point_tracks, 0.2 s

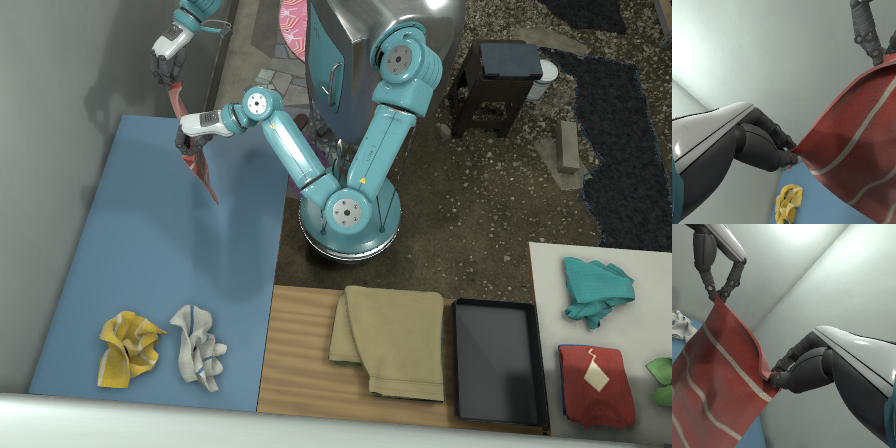R -414 -347 1053, -30 70 65, -53 44 -73, 0, tips 15 39 125, 22 50 126, 3 46 125. L -334 -175 978, -48 45 76, 85 3 52, 0, tips 14 -37 125, 22 -51 126, 4 -47 125. Base. Camera 1213, 2 -40 -92
0: (169.5, 34.0, 0.975)
1: (170.3, 81.3, 1.060)
2: (163.7, 82.9, 1.045)
3: (0.015, 0.039, 0.125)
4: (0.022, 0.050, 0.126)
5: (0.003, 0.046, 0.125)
10: (201.8, 112.9, 0.887)
11: (193.7, 147.0, 0.983)
12: (184.7, 146.0, 0.973)
13: (0.014, -0.037, 0.125)
14: (0.022, -0.051, 0.126)
15: (0.004, -0.047, 0.125)
base: (0.000, 0.000, 0.000)

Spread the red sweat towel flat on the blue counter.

0: (169.9, 34.7, 0.974)
1: (170.6, 81.8, 1.059)
2: (164.1, 83.5, 1.044)
3: (0.019, 0.072, 0.109)
4: (0.018, 0.028, 0.115)
5: (0.005, 0.037, 0.119)
10: (202.2, 113.8, 0.886)
11: (194.0, 147.7, 0.982)
12: (185.0, 146.7, 0.972)
13: (0.019, -0.070, 0.110)
14: (0.018, -0.028, 0.114)
15: (0.005, -0.039, 0.120)
base: (-0.002, -0.029, -0.020)
